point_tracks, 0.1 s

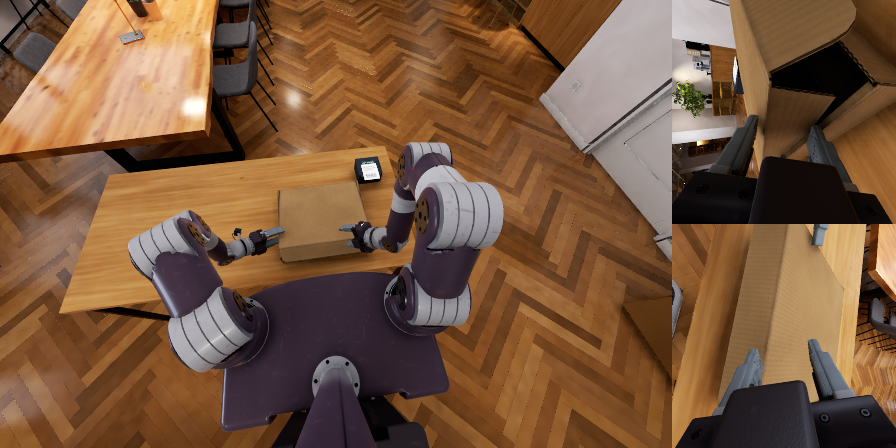R 41 43 871, -59 0 81, -41 -86 -30, 56. L -236 47 977, 71 -27 66, -37 65 66, 60. Base. Camera 1004, 0 -45 -89
0: (369.2, 236.5, 0.774)
1: (350.2, 243.5, 0.883)
2: (342.1, 225.9, 0.860)
10: (250.1, 243.9, 0.898)
11: (275.5, 240.3, 1.003)
12: (279.7, 228.2, 0.950)
base: (0.000, 0.000, 0.000)

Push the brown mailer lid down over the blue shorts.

0: (359.7, 240.5, 0.770)
1: (341.8, 247.7, 0.878)
2: (334.9, 229.1, 0.860)
10: (250.2, 243.9, 0.898)
11: (275.5, 240.3, 1.004)
12: (279.7, 228.3, 0.951)
